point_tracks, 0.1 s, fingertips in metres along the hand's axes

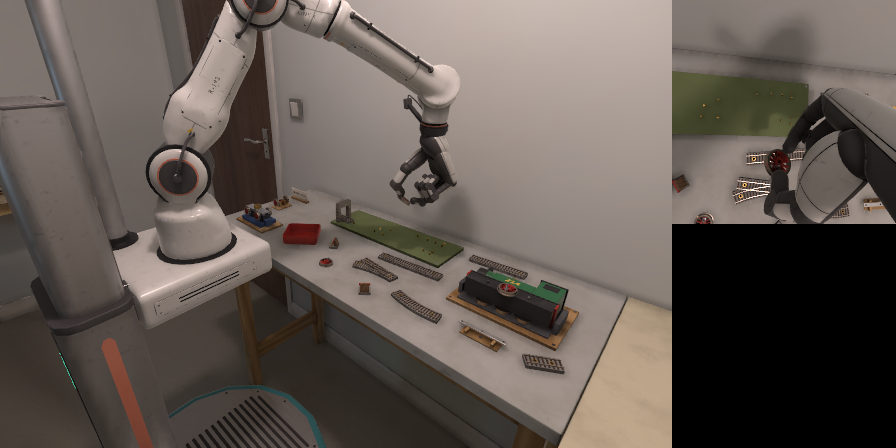R 186 -61 950, -56 77 31, 80 39 46, 16, tips 24 40 155, 25 90 157, 9 64 89, -14 61 80, -31 59 73. Camera 1376, -2 -91 -42
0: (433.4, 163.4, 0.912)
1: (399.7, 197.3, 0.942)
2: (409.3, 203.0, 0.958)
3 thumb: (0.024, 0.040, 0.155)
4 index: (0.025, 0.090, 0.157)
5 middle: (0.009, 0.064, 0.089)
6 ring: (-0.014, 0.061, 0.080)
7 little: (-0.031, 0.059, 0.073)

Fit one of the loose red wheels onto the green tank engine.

0: (446.9, 165.5, 0.873)
1: (415.6, 203.7, 0.908)
2: (421.0, 206.1, 0.919)
3 thumb: (0.025, 0.052, 0.151)
4 index: (0.027, 0.078, 0.152)
6 ring: (-0.015, 0.060, 0.081)
